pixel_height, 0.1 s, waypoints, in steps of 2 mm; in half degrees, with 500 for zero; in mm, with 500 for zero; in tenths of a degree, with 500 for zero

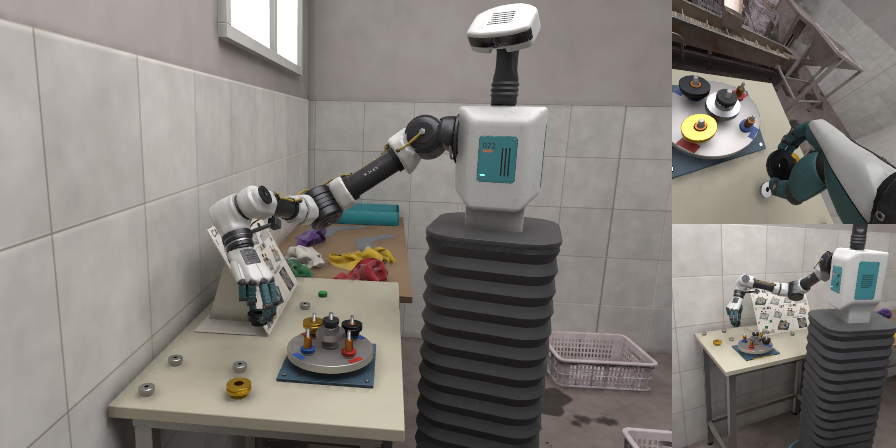R -153 401 1019, 0 100 0, 59 0 -81, 40, tips 14 20 124, 23 74 125, 6 76 125, -10 43 56, -22 42 51. Base. Camera 1379, 0 20 98, 100 -2 0

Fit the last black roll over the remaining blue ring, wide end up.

R298306496500502499486t501510499i499495499m500495499r500500500l501499500 B500500500
